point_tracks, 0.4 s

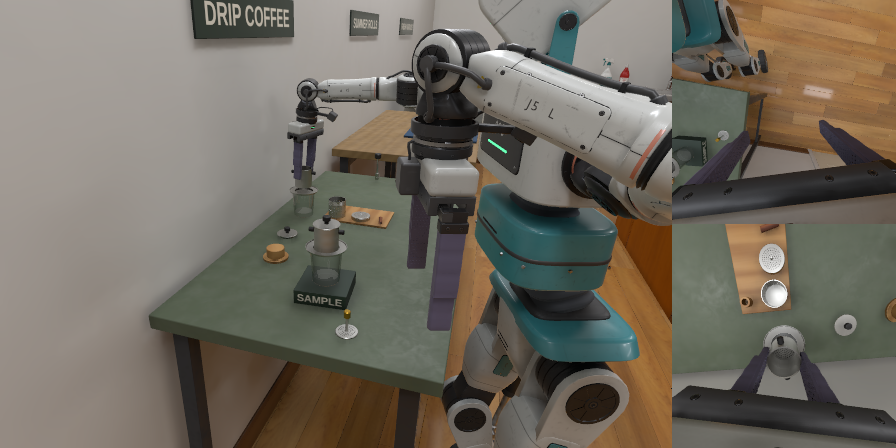R -103 -163 1440, -9 90 43, -53 32 -79, 54. L 111 76 553, -2 92 39, 1 39 -92, 128. Base. Camera 564, 2 -92 -40
0: (304.8, 135.0, 1.388)
1: (309.2, 169.2, 1.469)
2: (295.7, 174.7, 1.411)
10: (435.9, 192.2, 0.506)
11: (439.4, 320.5, 0.485)
12: (415.1, 256.9, 0.621)
base: (0.000, 0.000, 0.000)

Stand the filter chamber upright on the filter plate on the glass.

0: (304.5, 136.2, 1.390)
1: (308.3, 170.6, 1.467)
2: (296.3, 175.5, 1.415)
10: (435.9, 192.2, 0.506)
11: (439.5, 320.5, 0.485)
12: (415.2, 256.9, 0.621)
